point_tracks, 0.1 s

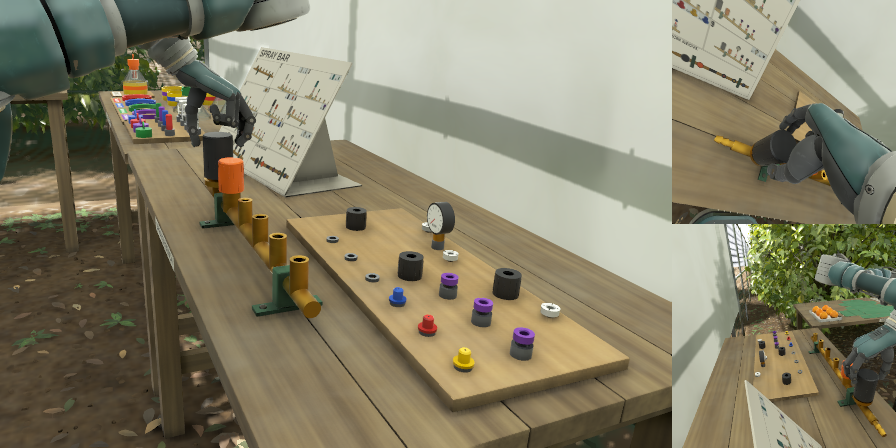R -207 -150 1042, -4 94 33, 96 -6 28, 60, tips 15 10 124, 24 84 126, 6 85 125, -10 40 66, -22 39 60. Base. Camera 369, 4 -94 -34
0: (215.0, 67.2, 1.002)
1: (193.7, 138.0, 1.031)
2: (239.8, 137.1, 1.054)
3: (0.015, 0.010, 0.124)
4: (0.024, 0.084, 0.126)
5: (0.006, 0.085, 0.125)
6: (-0.010, 0.040, 0.066)
7: (-0.022, 0.039, 0.060)
base: (0.000, 0.000, 0.000)

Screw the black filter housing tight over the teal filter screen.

0: (214.3, 67.4, 1.002)
1: (197.3, 140.5, 1.015)
2: (235.1, 135.1, 1.069)
7: (-0.021, 0.039, 0.060)
